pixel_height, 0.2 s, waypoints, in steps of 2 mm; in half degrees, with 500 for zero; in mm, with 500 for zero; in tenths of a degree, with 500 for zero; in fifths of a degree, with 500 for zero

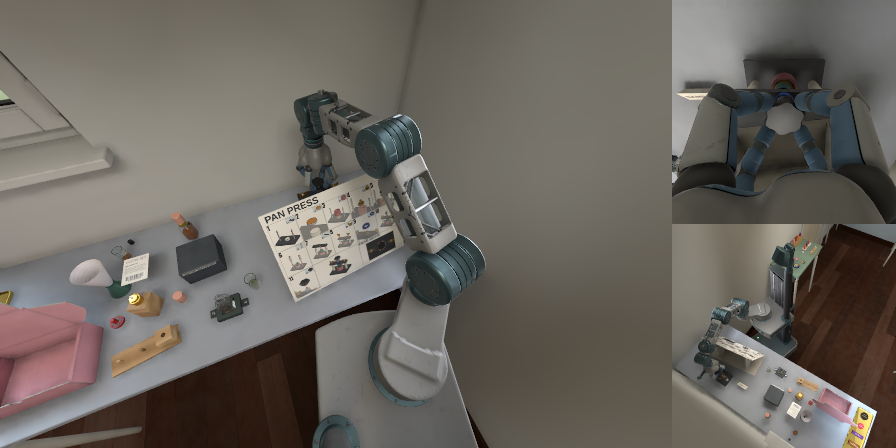R -65 607 618, 0 100 0, 92 0 -40, 42, tips 0 -30 156, 31 0 157, 0 31 157, -30 0 157. Base. Head -6 54. Camera 1555, 0 81 58, 100 0 0

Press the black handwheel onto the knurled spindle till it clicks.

R317183468500500500485t500528485i457500472m501457472r542500473 B500500500
